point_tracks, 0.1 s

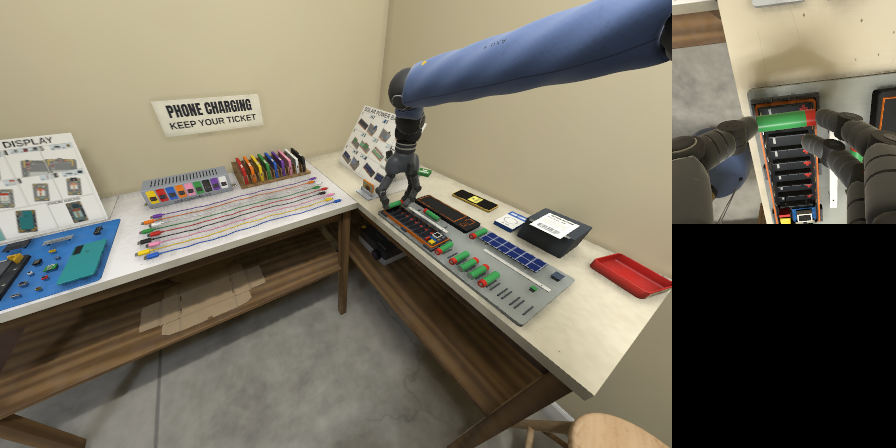R 209 -79 790, 1 80 61, 94 -21 26, 53, tips 0 -39 177, 15 42 179, -15 31 177. Camera 474, 0 -80 -60
0: (400.8, 167.8, 0.717)
1: (385.9, 202.4, 0.780)
2: (404.4, 198.4, 0.799)
3: (0.000, -0.039, 0.177)
4: (0.015, 0.042, 0.179)
5: (-0.015, 0.031, 0.177)

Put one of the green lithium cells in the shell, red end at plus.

0: (400.3, 168.6, 0.720)
1: (387.7, 202.7, 0.785)
2: (402.4, 199.4, 0.800)
3: (0.000, -0.033, 0.176)
4: (0.015, 0.031, 0.176)
5: (-0.015, 0.032, 0.177)
